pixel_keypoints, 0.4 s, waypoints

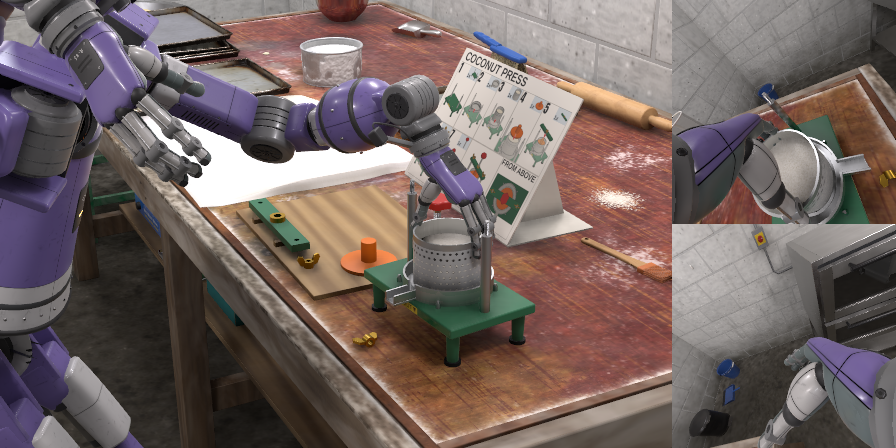R -142 -103 1133, 75 43 51, 11 68 -73, 96, tips 15 -12 123, 21 106 124, 4 106 125, -13 107 122. L 174 21 1755, -6 88 48, -76 -35 55, 96, tips 15 13 122, 21 -108 122, 4 -107 126, -13 -102 122. Base. Camera 1678, -3 -92 -40

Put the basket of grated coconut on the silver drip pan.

R257259500 L617419501580502501640541501t500501500i500499499m500499499r500499500 B500500500
